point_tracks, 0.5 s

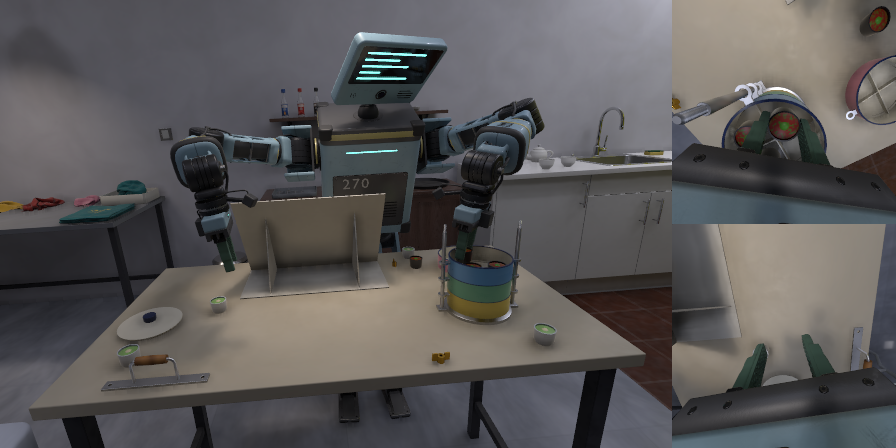R -244 86 811, 18 93 31, 20 27 -94, 50. L 314 66 862, -6 93 37, 63 -26 73, 39. Base. Camera 1287, -5 -96 -29
0: (214.3, 211.3, 0.773)
1: (230.6, 254.8, 0.843)
2: (228.1, 266.1, 0.778)
10: (472.8, 203.8, 0.817)
11: (467.2, 246.4, 0.883)
12: (458.4, 254.0, 0.840)
base: (0.000, 0.000, 0.000)

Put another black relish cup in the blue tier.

0: (214.2, 211.1, 0.773)
1: (230.5, 254.7, 0.843)
2: (228.0, 266.0, 0.778)
10: (472.5, 211.1, 0.822)
11: (466.7, 253.2, 0.887)
12: (458.5, 260.5, 0.847)
